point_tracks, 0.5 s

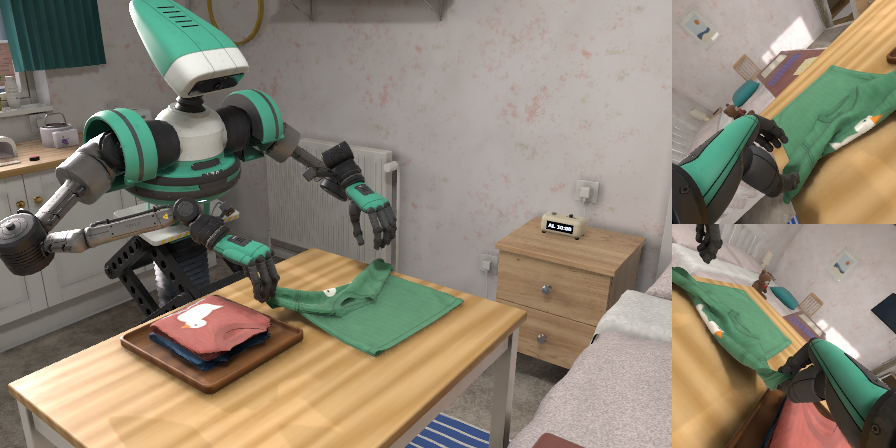R -137 136 1222, 29 93 22, 89 -18 -42, 0, tips 14 43 124, 22 51 126, 6 47 124, -12 47 122, -28 49 109. L 77 41 1413, 11 97 21, -61 -10 79, 47, tips 15 -16 124, 21 -78 125, 4 -78 125, -12 -79 121, -28 -80 109. Base. Camera 604, -2 -94 -33
0: (247.5, 235.5, 1.196)
1: (262.4, 292.0, 1.226)
2: (270.8, 290.7, 1.217)
3: (0.014, 0.043, 0.124)
4: (0.022, 0.051, 0.126)
5: (0.006, 0.047, 0.124)
6: (-0.012, 0.047, 0.122)
7: (-0.028, 0.049, 0.109)
10: (363.1, 189.7, 1.387)
11: (359.1, 239.0, 1.439)
12: (378.1, 242.6, 1.386)
13: (0.015, -0.016, 0.124)
14: (0.021, -0.078, 0.125)
15: (0.004, -0.078, 0.125)
16: (-0.012, -0.079, 0.121)
17: (-0.028, -0.080, 0.109)
base: (0.000, 0.000, 0.000)

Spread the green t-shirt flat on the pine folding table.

0: (248.5, 234.3, 1.192)
1: (261.7, 290.5, 1.226)
2: (270.8, 289.1, 1.220)
3: (0.022, 0.083, 0.099)
4: (0.019, 0.025, 0.112)
5: (0.005, 0.038, 0.118)
10: (355.2, 200.3, 1.324)
11: (348.2, 249.2, 1.384)
12: (367.1, 256.4, 1.332)
15: (0.004, -0.079, 0.126)
